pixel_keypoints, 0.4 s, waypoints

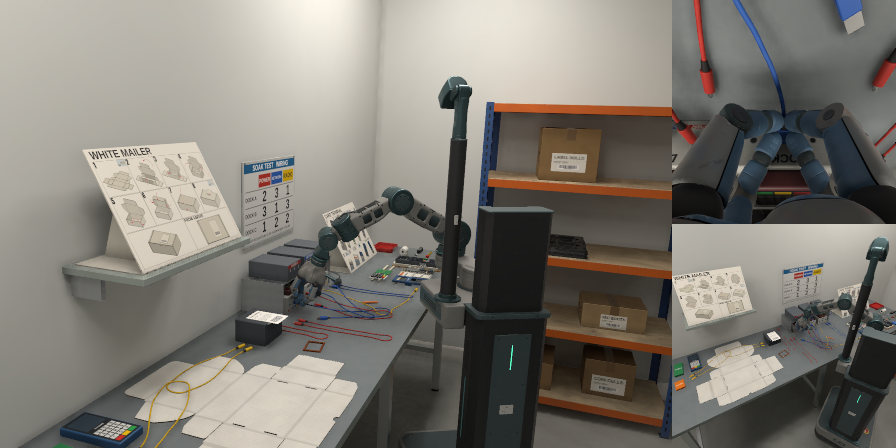R -125 281 2061, -37 88 31, -86 -19 -48, 10, tips 0 -13 158, 13 0 157, 0 16 157, -17 0 156. Base. Camera 731, 3 -98 -20

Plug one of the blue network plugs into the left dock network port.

R477570500467612499463610501t500507497i492500496m500494497r506500497 B500500500
